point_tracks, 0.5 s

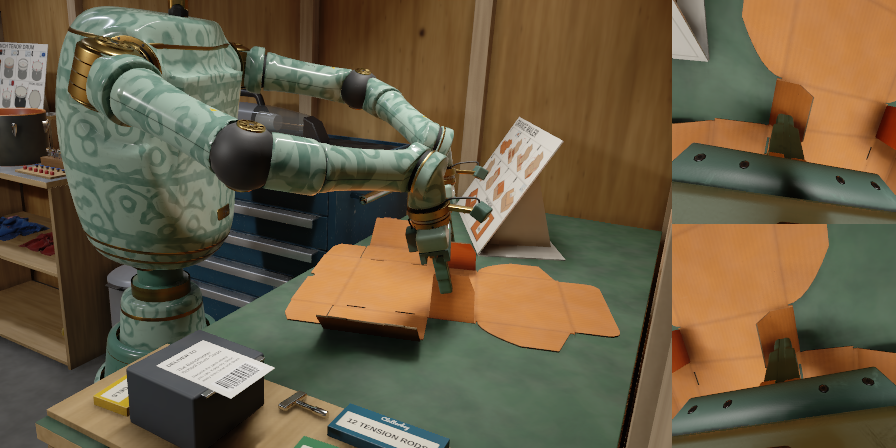R 186 104 1016, 25 89 37, -19 42 -89, 0. L 234 40 1229, 17 98 7, -24 11 -96, 0. Base. Camera 450, 3 -96 -29
0: (430.7, 220.9, 0.972)
1: (444.4, 281.1, 1.025)
2: (444.1, 287.1, 1.007)
10: (439.4, 184.9, 1.221)
11: (448.5, 243.3, 1.220)
12: (449.1, 241.9, 1.239)
base: (0.000, 0.000, 0.000)

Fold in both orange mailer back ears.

0: (429.1, 240.8, 1.001)
1: (444.8, 291.5, 1.068)
2: (445.1, 298.8, 1.051)
10: (437.4, 205.8, 1.217)
11: (447.6, 264.2, 1.196)
12: (448.5, 264.0, 1.215)
